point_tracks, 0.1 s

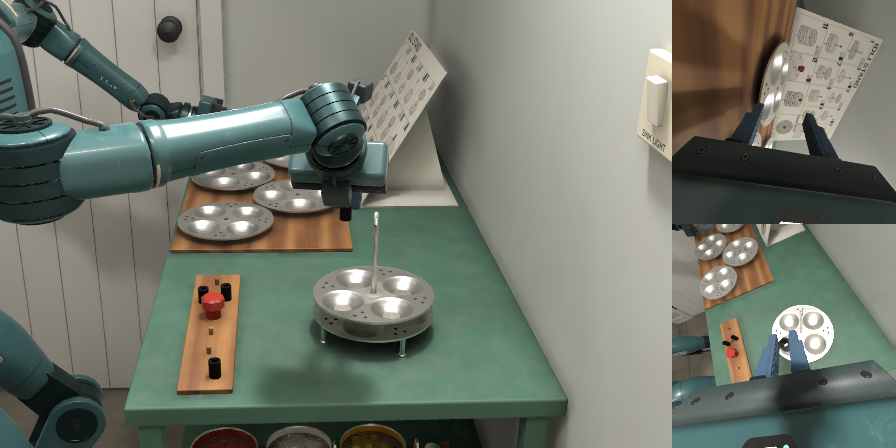R 13 -32 1093, 9 37 92, 99 6 -12, 15. L -183 -190 1851, 96 23 14, 27 -88 -39, 56. Base. Camera 628, 2 -92 -40
0: (336.8, 155.7, 0.982)
1: (331.3, 196.8, 1.095)
2: (358.5, 198.3, 1.091)
10: (194.6, 120.5, 1.834)
11: (253.8, 118.1, 1.837)
12: (245.6, 150.5, 1.866)
base: (0.000, 0.000, 0.000)

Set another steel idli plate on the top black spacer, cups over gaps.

0: (336.8, 155.9, 0.982)
1: (336.9, 197.3, 1.094)
2: (352.9, 198.2, 1.092)
10: (194.6, 120.4, 1.835)
11: (253.8, 117.9, 1.838)
12: (245.6, 150.3, 1.868)
